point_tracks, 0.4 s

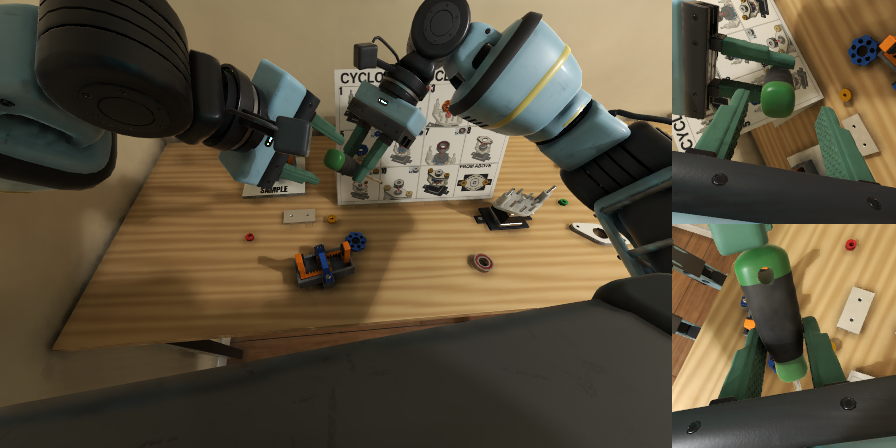R 27 -95 384, -51 77 38, -62 -64 44, 31. L -20 -94 317, 55 5 83, -55 77 32, 56. Base. Camera 466, 0 -57 -82
0: (393.9, 99.0, 0.338)
1: (360.9, 175.7, 0.373)
2: (341.4, 159.9, 0.396)
10: (246.6, 120.3, 0.217)
11: (307.3, 179.1, 0.329)
12: (335.8, 132.6, 0.305)
base: (0.000, 0.000, 0.000)

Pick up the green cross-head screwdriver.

0: (394.0, 98.9, 0.338)
1: (354.8, 170.5, 0.380)
2: (347.2, 164.3, 0.389)
10: (282.7, 129.7, 0.253)
11: (326.3, 180.3, 0.365)
12: (353.3, 138.8, 0.341)
